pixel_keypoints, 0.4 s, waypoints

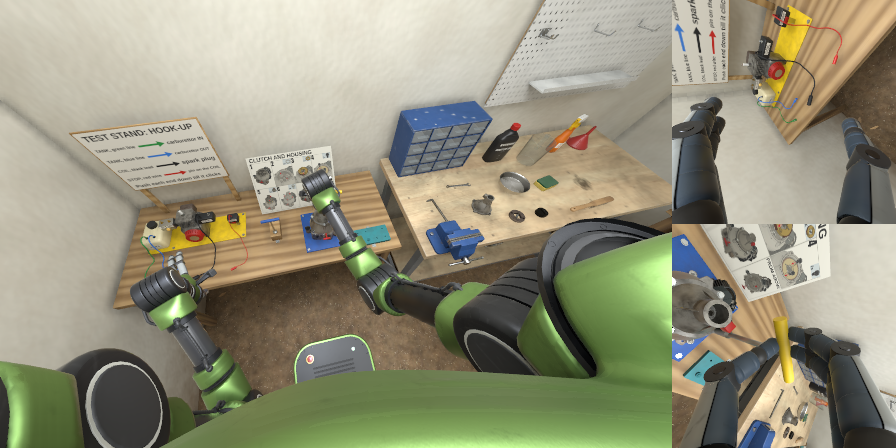R -30 -132 899, 15 -36 92, 11 -92 -38, 7, tips 0 -13 144, 12 11 146, -12 12 146. L -458 161 707, -47 -17 87, 39 84 38, 126, tips 0 75 145, 12 -74 147, -12 -74 147. Base. Head -12 58. Camera 1834, 0 -53 -85

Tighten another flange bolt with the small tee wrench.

R481459503491451498492446503t500524486i500480490m500480490 L351599500369600500340548500 B500500500
